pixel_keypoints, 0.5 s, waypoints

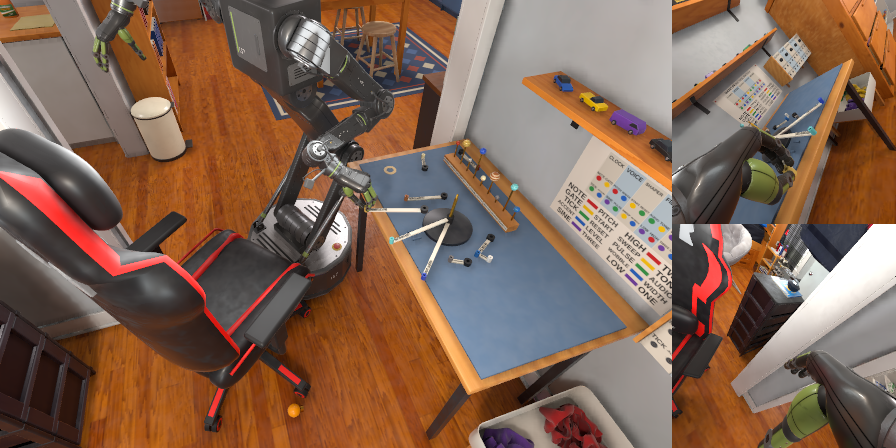R -658 -503 1130, 1 68 74, -74 50 -45, 96, tips 15 -12 123, 21 106 124, 4 106 125, -13 107 122, -28 104 102. L 89 -57 1135, 35 67 66, -85 -7 52, 3, tips 17 -41 122, 25 -60 125, 6 -59 124, -10 -43 56, -22 -42 51. Base. Camera 1604, -1 -67 -74

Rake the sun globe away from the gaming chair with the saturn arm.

R271195500307250500270266500t500500500 L507446449522485452526487454t500482492i497511496m499509495r500501500l501500500
